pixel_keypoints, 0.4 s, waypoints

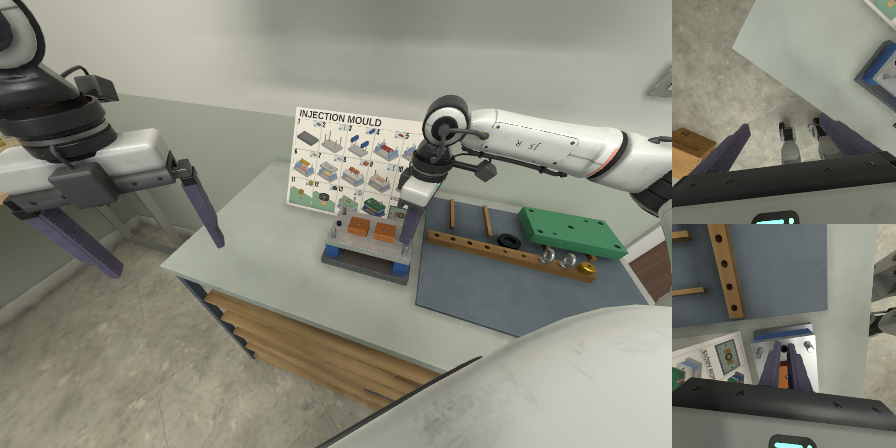R 167 27 525, -1 72 70, -57 57 -59, 12. L -250 41 334, 0 71 70, 92 -28 28, 128. Base. Camera 488, 0 -71 -70

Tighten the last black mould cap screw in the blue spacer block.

R583454500574514483566516516 L277440500
